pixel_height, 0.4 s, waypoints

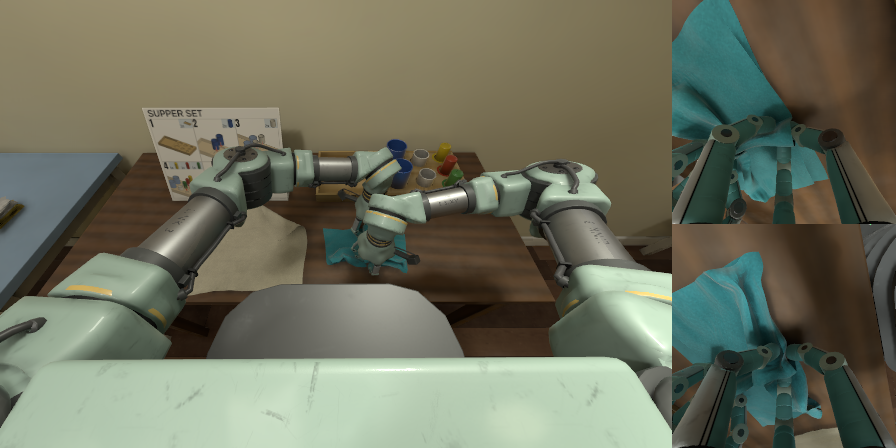R 96 580 270, 0 100 5, -85 2 -53, 16, tips 0 -14 146, 10 5 146, -19 11 146. L 96 580 372, 0 100 -5, -4 5 100, 18, tips 0 8 146, 18 -10 146, -20 -11 146. Base. Head 0 55. Camera 595, 0 82 57, 100 0 0

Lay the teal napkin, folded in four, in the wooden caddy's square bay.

R369260012505500500484t500508500i495497500m505496500 L366232011495500500487t500493500i494503500m506503500 B500500500
